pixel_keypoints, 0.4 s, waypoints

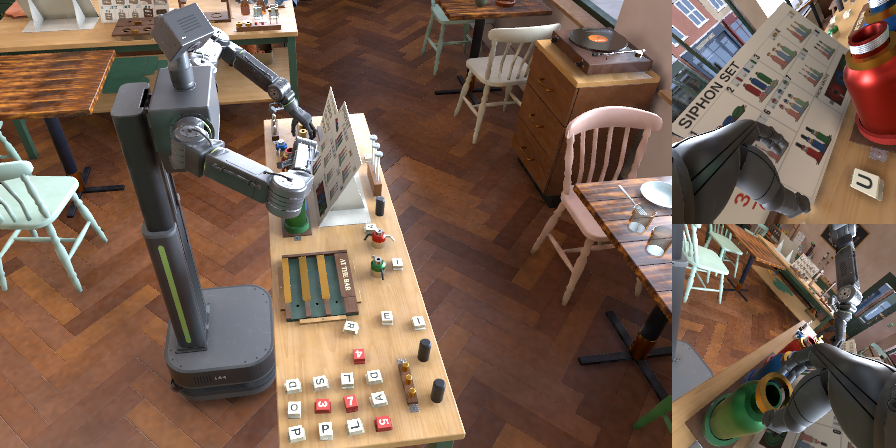R -142 -151 1831, -1 75 66, -33 -63 70, 43, tips 12 11 105, 20 67 105, 5 66 105, -9 36 47, -18 35 43. L -130 -344 2144, 0 75 66, -92 -26 30, 62, tips 12 -2 104, 20 -77 106, 5 -76 105, -8 -34 55, -18 -33 50. Base. Camera 1312, -1 -75 -66

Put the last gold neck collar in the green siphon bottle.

R457398510460447513456436507t501515498i498492499m500492498r500499500l501499501 L465327500458365499475371501t500500500i500500500m500500500r500500500l500500499 B500500500
